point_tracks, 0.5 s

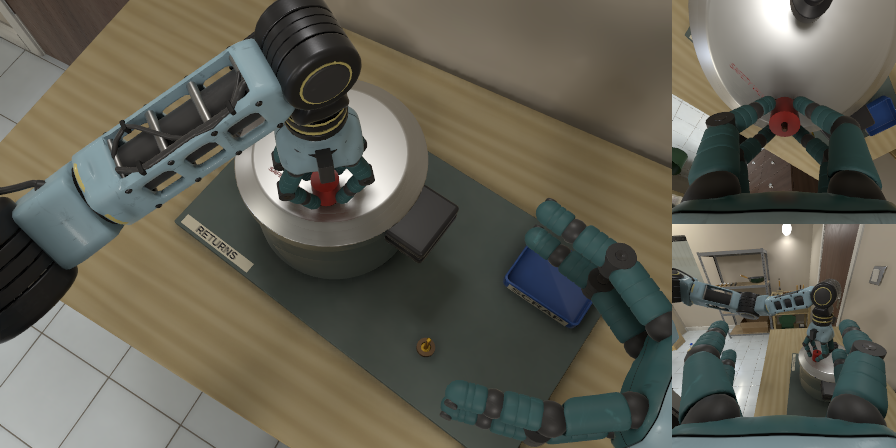R 110 56 375, -86 -42 30, 51 -78 36, 112, tips 19 -66 131, 19 66 131, -19 66 131, -19 -66 131. L -13 -46 670, 4 40 92, 98 -19 4, 17, tips 18 17 131, 19 -16 131, -19 -16 131, -19 16 131. Base. Camera 807, -5 -40 -92
0: (709.7, 410.2, 0.339)
1: (464.3, 405.0, 0.351)
2: (549.8, 229.2, 0.399)
3: (0.019, -0.066, 0.131)
4: (0.019, 0.066, 0.131)
5: (-0.019, 0.066, 0.131)
6: (-0.019, -0.066, 0.131)
10: (315.8, 122.6, 0.560)
11: (339.9, 178.8, 0.670)
12: (307.4, 185.1, 0.669)
13: (0.018, 0.017, 0.131)
14: (0.019, -0.016, 0.131)
15: (-0.019, -0.016, 0.131)
16: (-0.019, 0.016, 0.131)
base: (0.000, 0.000, 0.000)

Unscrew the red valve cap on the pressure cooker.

0: (709.8, 410.5, 0.338)
1: (464.3, 405.3, 0.351)
2: (549.9, 229.4, 0.398)
10: (315.7, 122.8, 0.560)
11: (336.6, 179.6, 0.670)
12: (310.5, 184.6, 0.669)
13: (0.018, 0.012, 0.131)
14: (0.019, -0.014, 0.131)
15: (-0.019, -0.013, 0.131)
16: (-0.019, 0.013, 0.131)
